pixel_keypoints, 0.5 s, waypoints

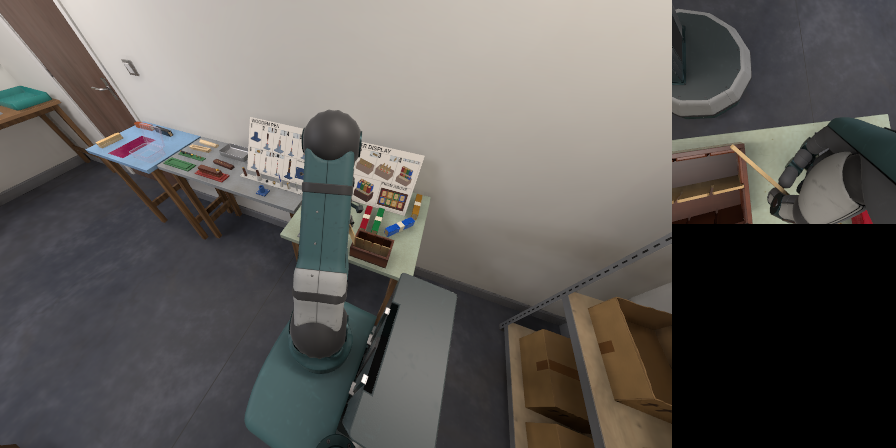R 61 6 913, 58 34 74, -76 55 34, 0, tips 16 47 120, 19 59 109, 6 43 74. Base. Head -64 50. Camera 855, 0 -64 -77

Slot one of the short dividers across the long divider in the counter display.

R525483503544509475539511481t501508496i500497499m500500500 B500500500
